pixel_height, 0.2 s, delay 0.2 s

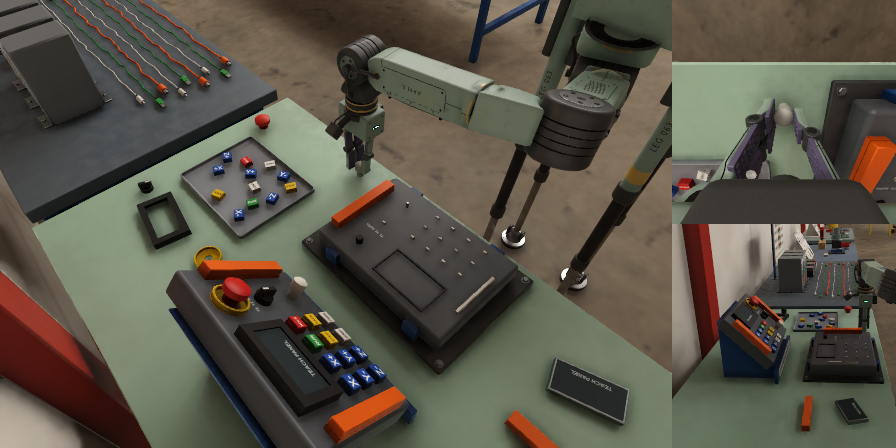R 31 676 730, 0 100 0, 65 0 -76, 22. Base. Camera 716, -3 77 63, 100 3 0

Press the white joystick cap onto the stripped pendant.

R360160045500501500478
